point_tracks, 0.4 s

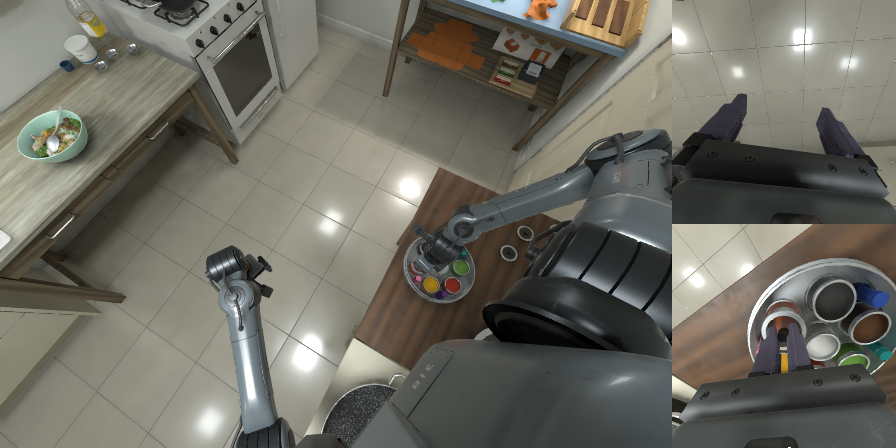R 283 132 881, 0 37 93, 76 -60 23, 14. L -240 166 785, 0 36 93, -69 67 -26, 94. Base. Camera 940, 0 -36 -93
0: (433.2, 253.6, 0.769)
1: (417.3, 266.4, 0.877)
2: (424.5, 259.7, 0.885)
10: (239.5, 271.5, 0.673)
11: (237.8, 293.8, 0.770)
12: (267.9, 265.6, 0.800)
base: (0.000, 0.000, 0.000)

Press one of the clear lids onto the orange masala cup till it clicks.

0: (432.2, 253.8, 0.775)
1: (417.2, 265.8, 0.883)
2: (423.0, 260.5, 0.890)
